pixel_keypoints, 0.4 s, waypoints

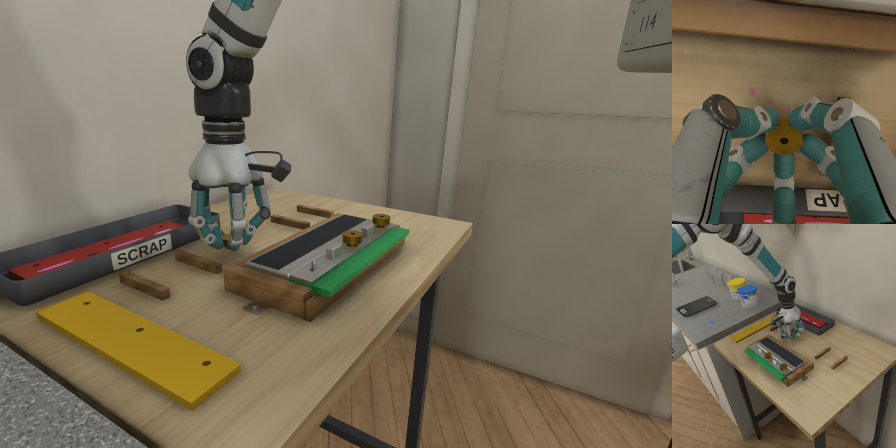R -167 21 622, -4 94 33, -98 3 -19, 24, tips 0 -20 145, 19 -6 146, 12 17 146, -11 16 145, -19 -6 146. Base. Camera 258, 3 -95 -32

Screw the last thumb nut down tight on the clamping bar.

R403350436407469459391474436t500509495i484505491m491487491r507489493l516506491
